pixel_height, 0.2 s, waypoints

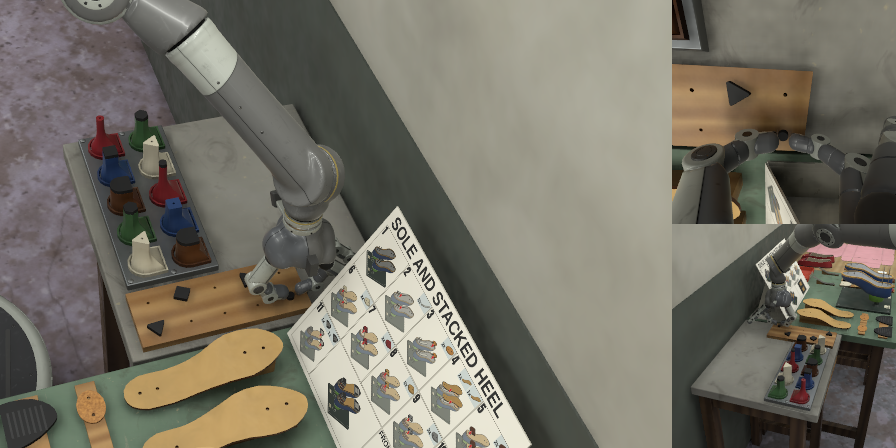R 95 1413 1111, 0 100 0, 93 1 37, 11, tips 0 -18 157, 30 125 157, 0 16 159, -30 125 157. Base. Camera 1437, 9 74 67, 99 -12 0

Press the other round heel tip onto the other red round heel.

R290294020500500500499t500501500i500500500m500500501r500500500 B500500500
